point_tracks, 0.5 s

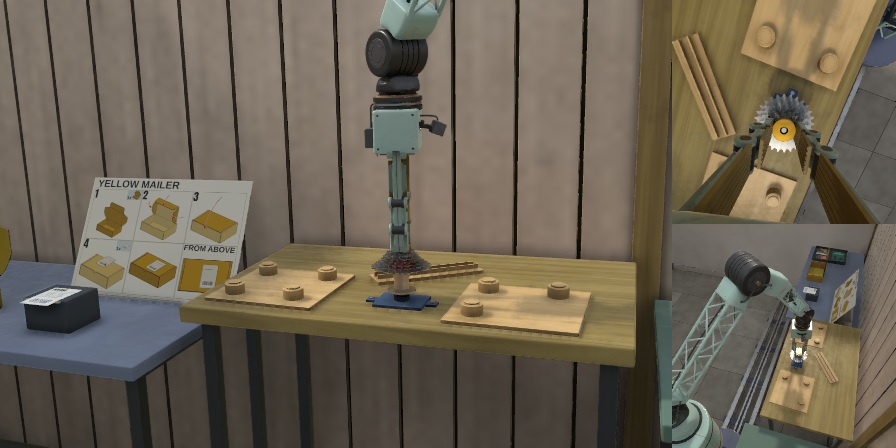R 122 23 1444, 4 98 21, -17 21 -96, 38. Base. Camera 463, -4 -98 -21
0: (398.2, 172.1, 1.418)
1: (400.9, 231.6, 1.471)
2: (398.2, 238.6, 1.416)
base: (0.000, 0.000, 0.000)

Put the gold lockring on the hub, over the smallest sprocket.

0: (398.2, 172.6, 1.419)
1: (408.2, 233.2, 1.459)
2: (390.8, 237.8, 1.428)
